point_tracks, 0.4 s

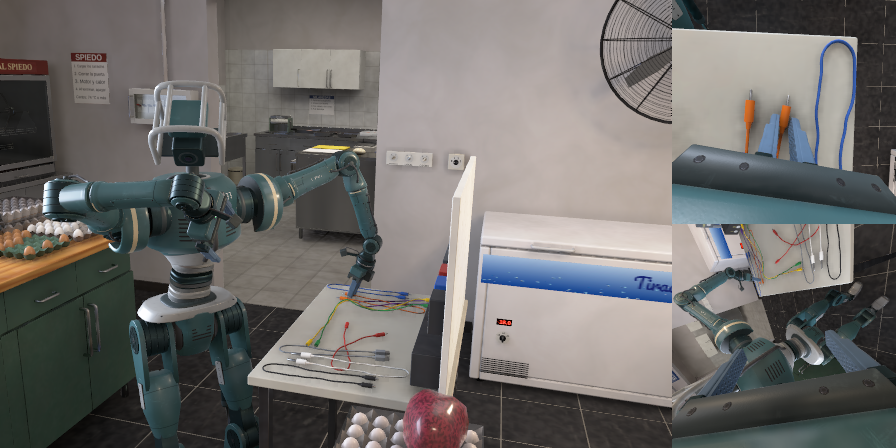R -264 24 1363, 16 42 89, -20 90 -39, 110. L 59 249 2132, -33 86 39, 47 -21 86, 15. Base. Camera 771, 2 -97 -24
0: (202.4, 210.5, 1.256)
1: (228.8, 208.5, 1.388)
2: (213.2, 259.3, 1.338)
10: (362.8, 264.1, 2.086)
11: (353.4, 290.2, 2.147)
12: (349.1, 293.2, 2.118)
base: (0.000, 0.000, 0.000)

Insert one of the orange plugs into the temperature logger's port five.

0: (202.4, 210.5, 1.256)
1: (228.8, 208.5, 1.388)
2: (213.3, 259.3, 1.338)
10: (362.8, 262.8, 2.085)
11: (352.4, 289.6, 2.140)
12: (349.9, 291.3, 2.122)
